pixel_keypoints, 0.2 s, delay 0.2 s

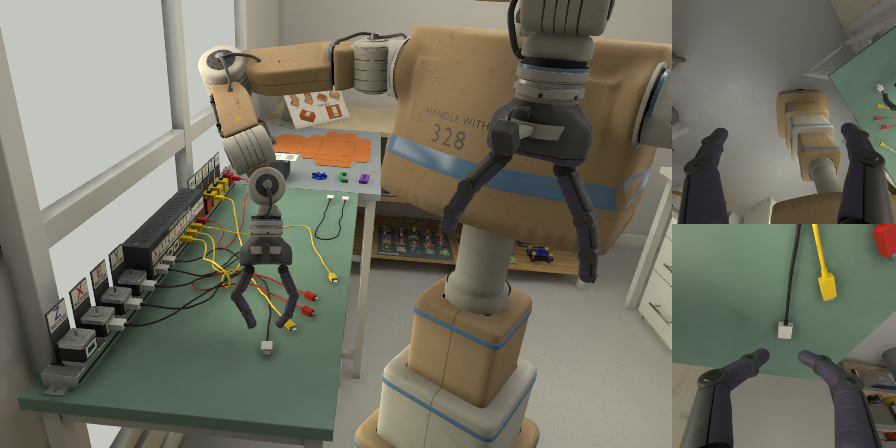R -123 169 869, 0 100 -2, 99 0 13, 32, tips 0 -25 146, 0 24 147. L 184 20 508, -5 91 42, -77 -30 57, 126, tips 0 75 146, 0 -74 147. Base. Camera 583, 5 -91 -42

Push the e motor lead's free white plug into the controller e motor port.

R431548507414649507446648507t500501500i500500500 L701356500
